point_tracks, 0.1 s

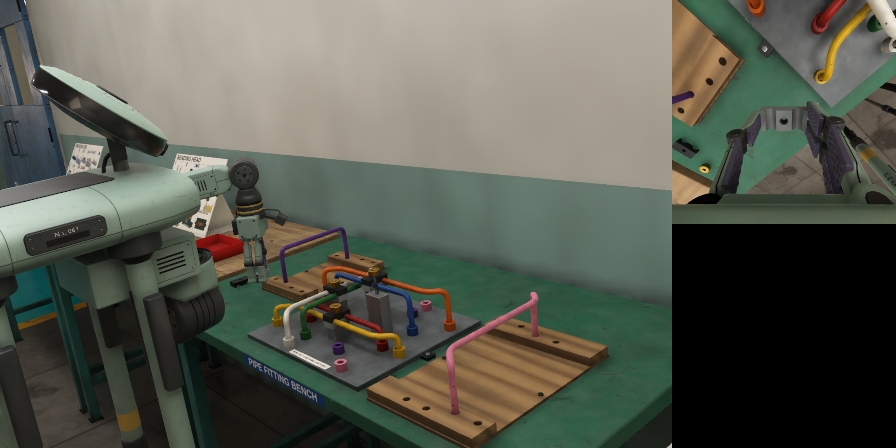R -184 114 1667, 12 95 28, -14 29 -95, 55. Base. Camera 652, -13 -95 -27
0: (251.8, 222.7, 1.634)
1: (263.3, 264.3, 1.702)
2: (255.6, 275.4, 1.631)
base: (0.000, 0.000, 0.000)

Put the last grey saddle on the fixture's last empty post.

0: (267.1, 217.1, 1.597)
1: (276.5, 260.9, 1.661)
2: (273.8, 270.1, 1.597)
